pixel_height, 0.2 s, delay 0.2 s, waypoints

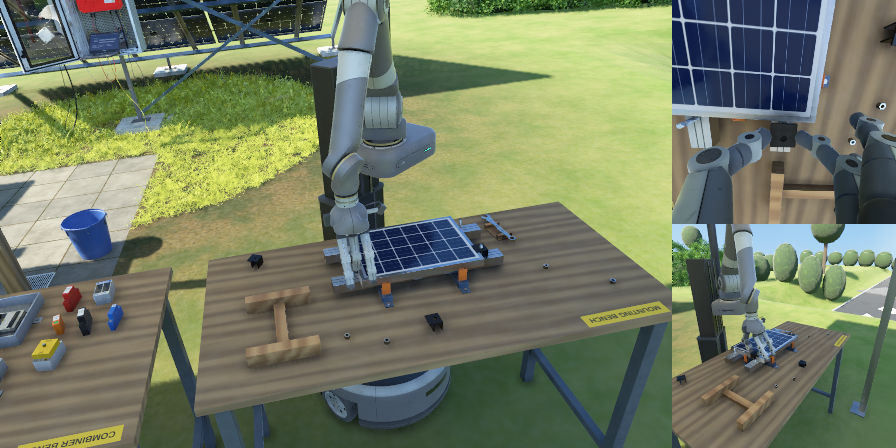R -18 755 1069, 2 100 -3, 20 -3 -98, 31, tips 0 -29 175, 30 94 176, 0 25 178, -30 103 173. Base. Camera 869, -4 51 86, 100 9 0

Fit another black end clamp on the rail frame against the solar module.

R352261105500499499484t500507498i500500500m500490497r500505497 B500500500
